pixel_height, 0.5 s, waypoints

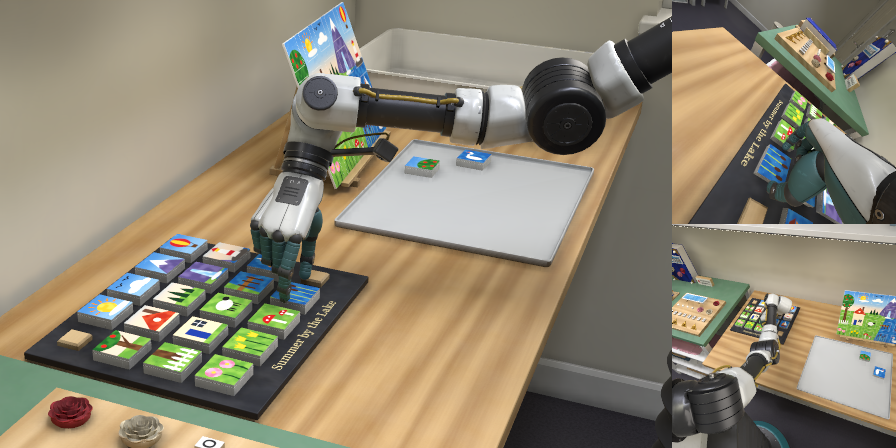R -34 642 1214, -1 100 0, -36 0 -93, 34, tips 15 13 124, 15 80 125, 6 44 66, -10 42 58, -22 41 53. Base. Camera 686, 1 42 91, 100 -3 0

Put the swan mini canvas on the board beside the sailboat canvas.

R310242064499544500502t500498500i500502500m500500508r500498507l501498506 B500500500
